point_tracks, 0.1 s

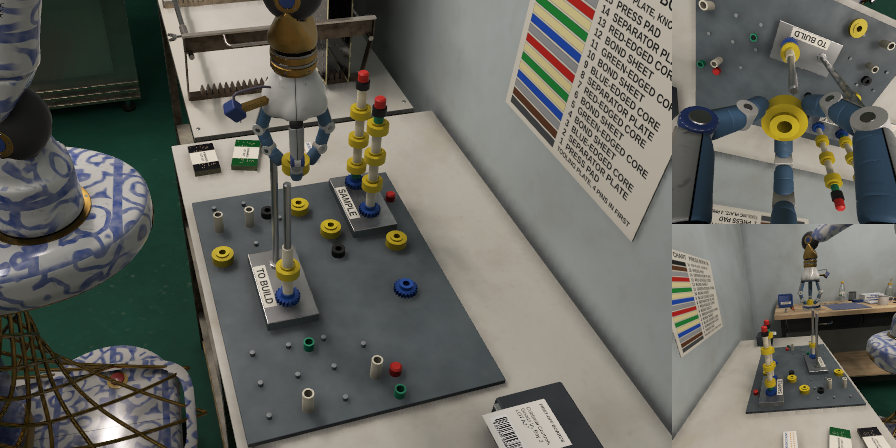R -57 -89 961, -3 74 67, -10 -67 74, 33, tips 0 -23 146, 22 13 146, -22 12 146. Base. Camera 913, 4 -74 -67
0: (293.3, 85.8, 0.881)
1: (295.6, 171.7, 0.942)
2: (293.6, 149.2, 0.981)
3: (0.000, -0.023, 0.146)
4: (0.022, 0.013, 0.146)
5: (-0.022, 0.012, 0.146)
base: (0.000, 0.000, 0.000)

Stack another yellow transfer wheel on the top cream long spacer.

0: (285.5, 93.5, 0.891)
1: (287.3, 174.7, 0.958)
2: (286.0, 158.3, 0.986)
3: (0.000, -0.013, 0.142)
4: (0.009, 0.006, 0.141)
5: (-0.009, 0.005, 0.141)
